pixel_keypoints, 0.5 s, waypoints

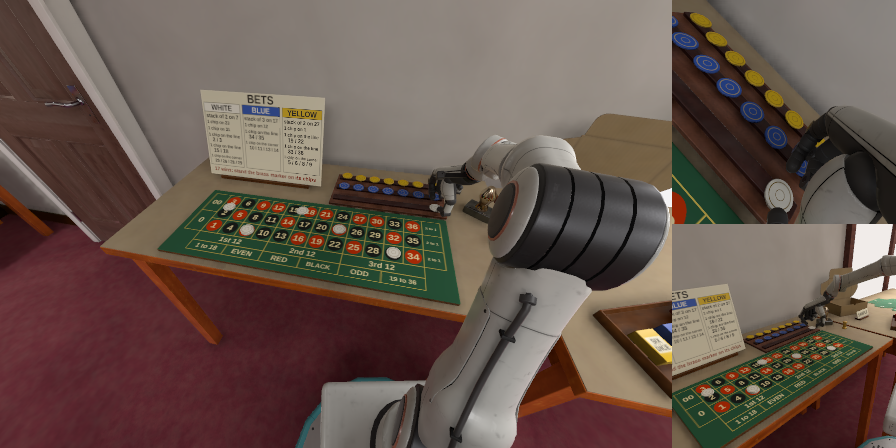R 350 -63 845, 0 72 69, -6 -69 72, 29, tips 23 32 155, 23 102 156, 9 62 106, -14 57 94, -30 55 85. Base. Camera 565, 0 -73 -69

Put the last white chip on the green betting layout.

R607434515599481518595471509t500500500i500500500m500500500r500501499l500500500 B500500500
